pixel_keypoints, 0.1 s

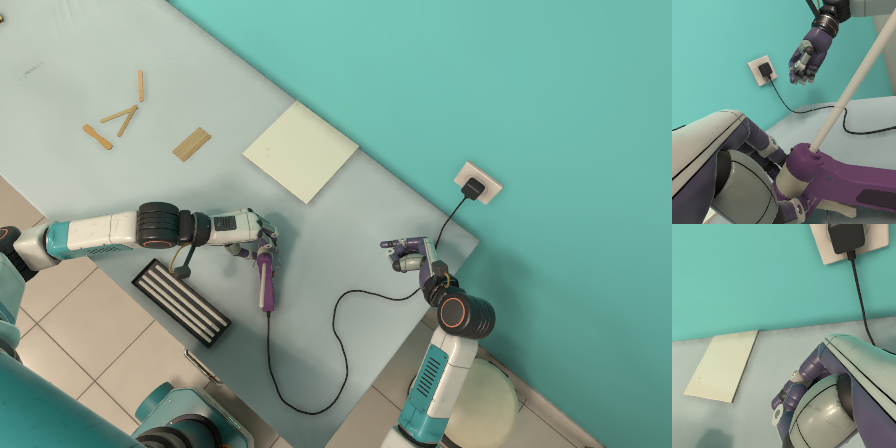R 96 45 919, -86 -17 47, 47 -59 66, 0, tips 22 45 80, 18 49 119, 6 36 87, -9 31 78, -20 32 71. L -146 55 965, 40 44 80, -88 42 21, 25, tips 16 -25 122, 22 -66 123, 4 -65 123, -13 -61 120, -28 -60 108. Camera 1001, 7 -34 -94

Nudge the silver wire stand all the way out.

R599542503t500500501i500500500m500500501r500500500l500500500 L394496488423540488435531491t503466486i499519495m500511496r501505498l500499500
